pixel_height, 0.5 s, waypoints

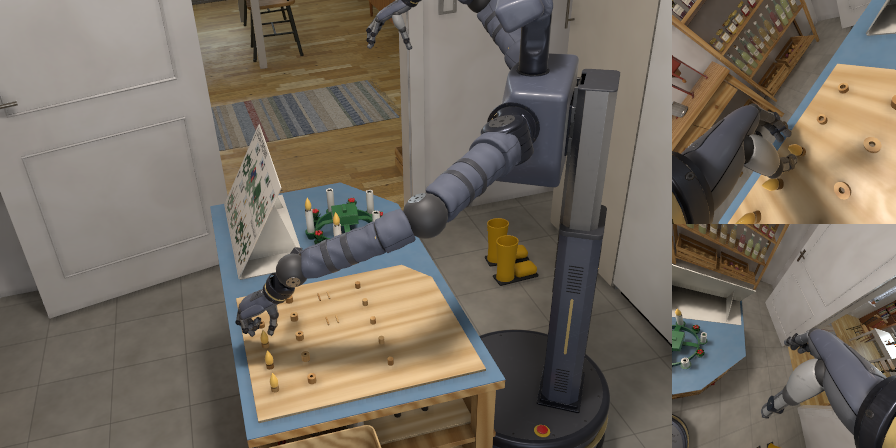R 104 680 2013, 0 100 0, -93 0 36, 96, tips 15 -12 123, 21 106 124, 4 106 125, -13 107 122, -28 104 102. L -264 1099 1276, 0 100 0, 98 0 -22, 28, tips 15 -25 124, 24 -69 126, 6 -68 125, -10 -40 66, -22 -39 60. Base. Camera 1161, -4 54 84, 100 8 0

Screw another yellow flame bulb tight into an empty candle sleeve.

R389044481 L262337036500500500493t500495499i500504499m500503499r500499499l500500500 B500500500
